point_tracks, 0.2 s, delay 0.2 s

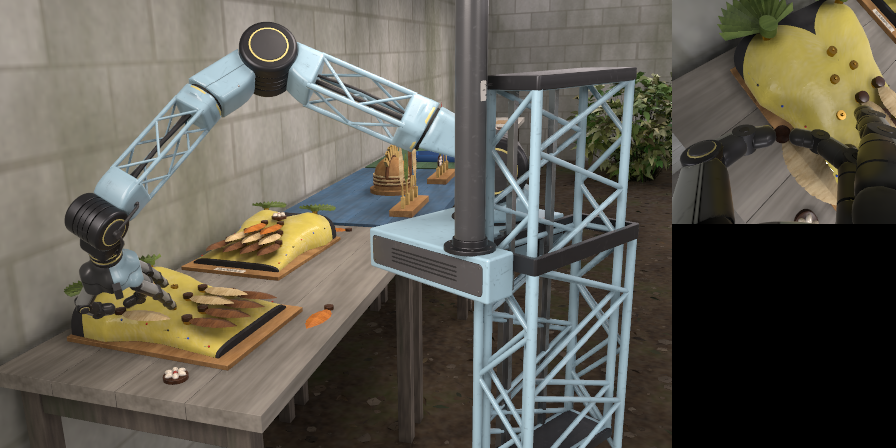R -452 175 1378, -10 64 76, 89 -29 36, 16, tips 0 -22 159, 30 100 175, 0 17 161, -30 98 175. Base. Camera 1399, -4 -97 -25
0: (110.4, 272.7, 1.287)
1: (111.0, 309.1, 1.371)
2: (128.1, 303.5, 1.384)
3: (0.000, -0.022, 0.159)
4: (0.030, 0.100, 0.175)
5: (0.000, 0.017, 0.161)
6: (-0.030, 0.098, 0.175)
base: (0.000, 0.000, 0.000)

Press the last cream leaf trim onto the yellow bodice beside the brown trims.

0: (152.9, 255.4, 1.332)
1: (156.9, 290.5, 1.421)
2: (166.5, 287.5, 1.427)
3: (0.000, -0.006, 0.149)
4: (0.030, 0.099, 0.175)
5: (0.000, -0.008, 0.146)
6: (-0.030, 0.094, 0.176)
